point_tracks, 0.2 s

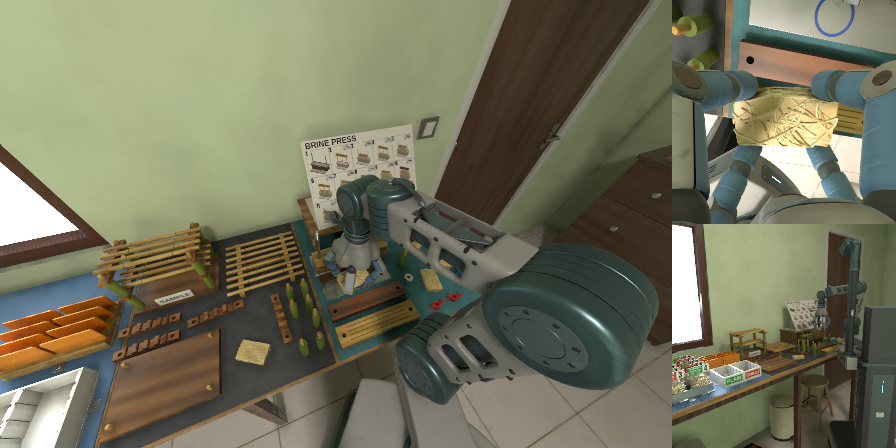R 45 136 596, 0 71 71, 97 17 -16, 65, tips 0 -42 158, 42 0 158, 0 42 158, -42 0 158. Base. Head 25 45. Camera 706, 0 -71 -71
0: (355.1, 245.4, 0.511)
1: (336.5, 270.8, 0.603)
2: (368.0, 277.4, 0.589)
3: (0.000, -0.042, 0.158)
4: (0.042, 0.000, 0.158)
5: (0.000, 0.042, 0.158)
6: (-0.042, 0.000, 0.158)
base: (0.000, 0.000, 0.000)
head: (0.437, 0.784)

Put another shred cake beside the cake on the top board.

0: (360.6, 245.7, 0.510)
1: (344.6, 270.7, 0.604)
2: (369.9, 278.7, 0.586)
3: (0.000, -0.039, 0.157)
4: (0.039, 0.000, 0.157)
5: (0.000, 0.039, 0.157)
6: (-0.038, 0.000, 0.158)
